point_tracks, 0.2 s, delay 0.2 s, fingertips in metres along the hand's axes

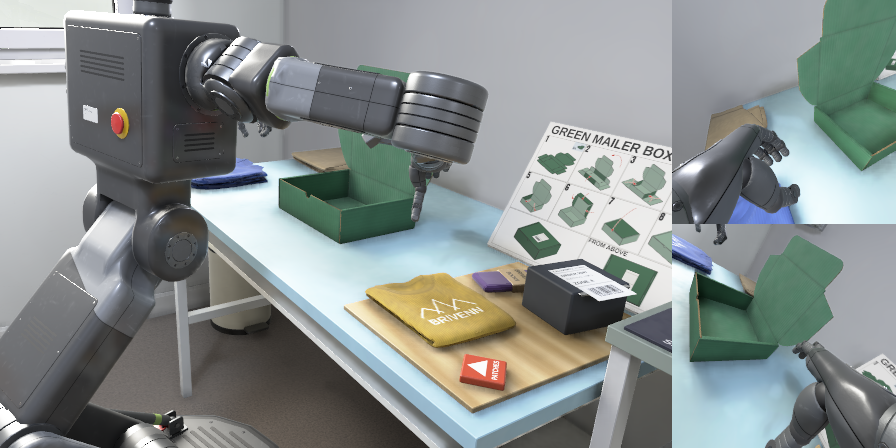R 164 -47 1207, 1 83 56, 20 -55 81, 96, tips 15 -36 106, 21 130 107, 4 130 108, -13 130 105, -31 124 85. L -215 -248 1635, 17 98 -5, -88 13 -45, 42, tips 15 -18 124, 21 -75 125, 4 -75 125, -12 -76 122, -28 -77 109. Base. Camera 1253, 4 -94 -34
0: (422.0, 144.5, 1.141)
1: (415.2, 214.9, 1.160)
2: (420.3, 184.8, 1.255)
3 thumb: (0.015, -0.036, 0.106)
4 index: (0.021, 0.130, 0.107)
5 middle: (0.004, 0.130, 0.108)
6 ring: (-0.013, 0.130, 0.105)
7 little: (-0.031, 0.124, 0.085)
10: (247.4, 87.0, 1.641)
11: (243.7, 131.1, 1.621)
12: (265.5, 129.8, 1.649)
13 thumb: (0.015, -0.018, 0.124)
14 index: (0.021, -0.075, 0.125)
15 middle: (0.004, -0.075, 0.125)
16 ring: (-0.012, -0.076, 0.122)
17 little: (-0.028, -0.077, 0.109)
base: (0.000, 0.000, 0.000)

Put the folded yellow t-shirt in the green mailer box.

0: (418.7, 142.9, 1.139)
1: (412.5, 213.4, 1.159)
2: (417.7, 183.2, 1.253)
6 ring: (-0.013, 0.131, 0.105)
7 little: (-0.031, 0.125, 0.084)
10: (245.0, 86.7, 1.640)
11: (241.5, 131.0, 1.620)
12: (263.2, 129.5, 1.647)
16 ring: (-0.012, -0.075, 0.122)
17 little: (-0.028, -0.078, 0.109)
base: (-0.036, 0.043, -0.043)
